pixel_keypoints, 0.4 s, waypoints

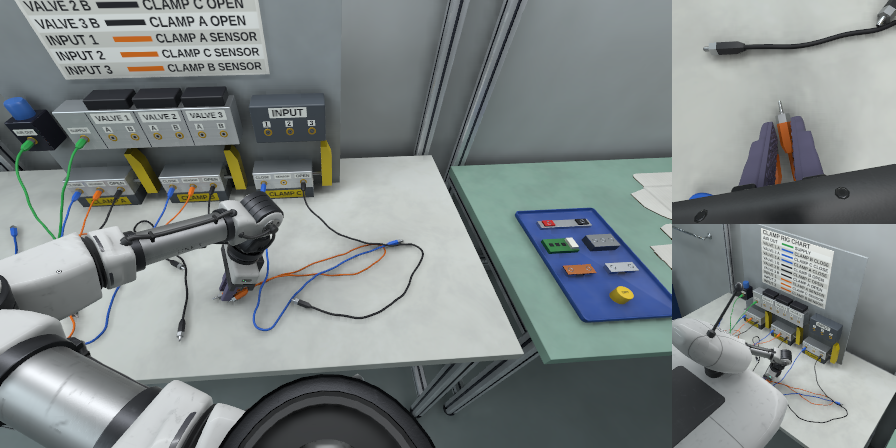R -237 145 655, -46 73 51, -38 -68 62, 15. Base. Head -4 48. Camera 603, 0 -67 -74

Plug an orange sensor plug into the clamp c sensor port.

R407540498391602507390591492 B500500500
